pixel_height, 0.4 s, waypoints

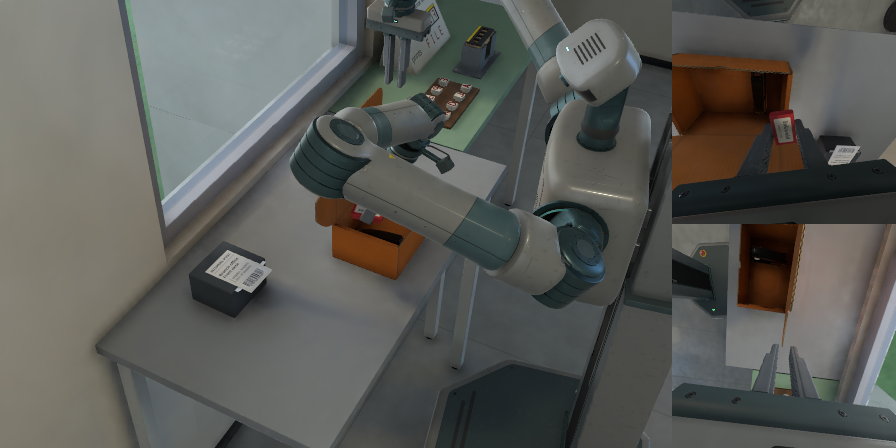R 133 937 1553, 0 100 0, -88 0 48, 19. L 73 1076 1270, -33 94 9, -27 -1 -96, 37. Base. Camera 1236, 0 66 75, 100 0 0

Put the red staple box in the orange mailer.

R394078299500500500500 L395176129501525500495 B500500500
